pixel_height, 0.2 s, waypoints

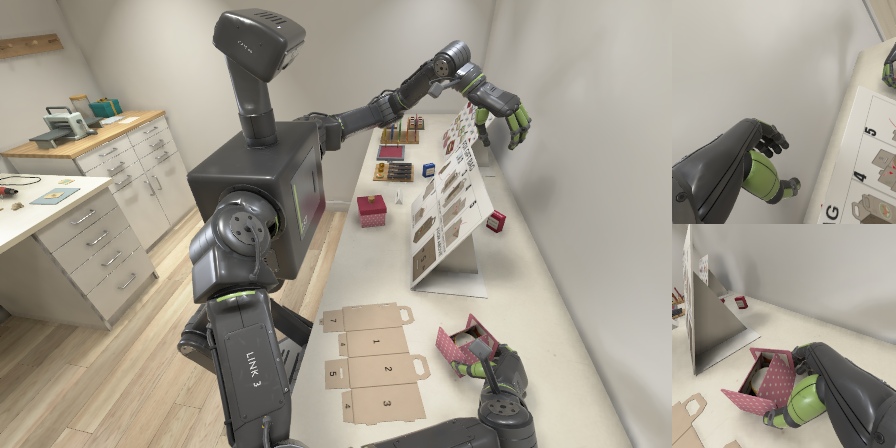R 238 605 345, -25 69 68, 94 0 35, 77, tips 16 5 126, 20 96 125, 5 96 126, -12 93 122, -28 94 108. L 369 303 710, 29 96 0, -64 19 74, 46, tips 15 -17 124, 21 -77 125, 4 -78 126, -13 -78 122, -28 -80 109. Base. Camera 641, -4 59 81, 100 7 0

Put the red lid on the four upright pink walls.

R474357036500500500486t499519499i500492502m500492500r500500500l500500500 L504129333496490509501t500500500i500500500r500500500l500500500 B500499500
